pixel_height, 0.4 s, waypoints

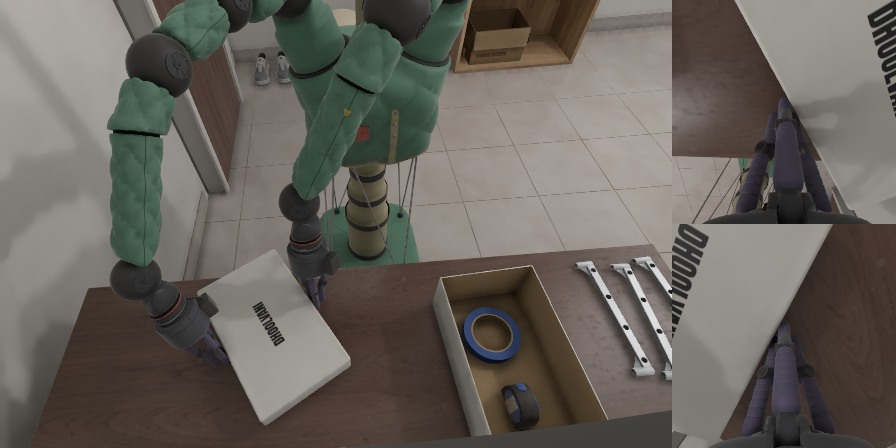R -283 768 259, 35 91 -25, 5 -28 -96, 14. L -90 770 381, 4 94 -34, -85 -14 -51, 14. Camera 818, -5 80 60, 100 6 0

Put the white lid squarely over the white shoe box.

R226347100501503500501 L327290100500503501501
